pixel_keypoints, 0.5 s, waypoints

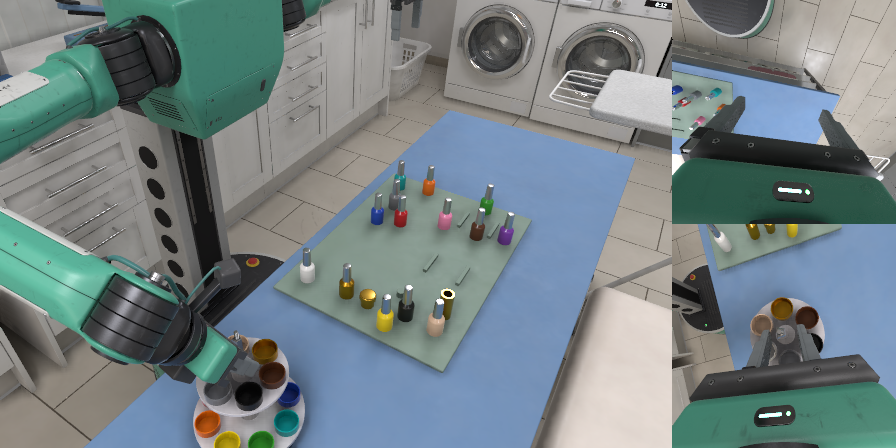R -133 180 693, 34 41 84, 77 39 -51, 38. L 179 -498 1316, 0 79 61, 52 -52 68, 110. Base. Camera 721, 1 -79 -61

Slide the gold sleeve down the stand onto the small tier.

R344580389377618407414652403 L573138500579198500557219500 B500500500
